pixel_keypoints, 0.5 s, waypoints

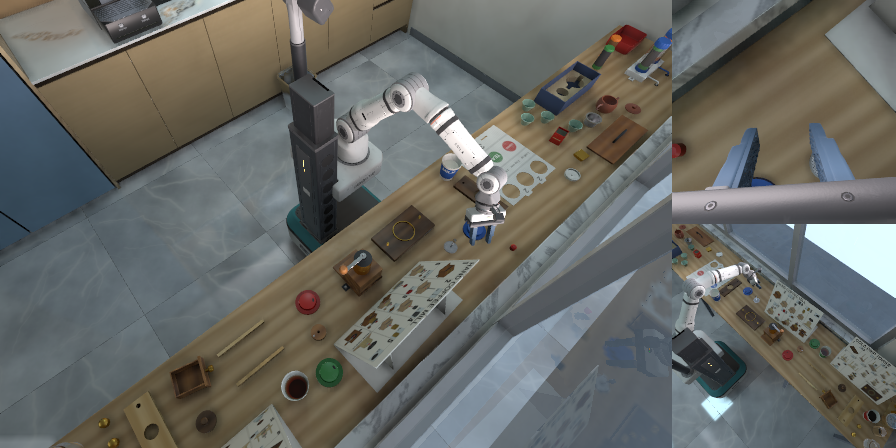R 479 54 1226, 6 83 56, -99 12 -7, 44. Base. Camera 1212, 1 -50 -87

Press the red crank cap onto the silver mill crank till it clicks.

R683480557687516559674527550 B500500500
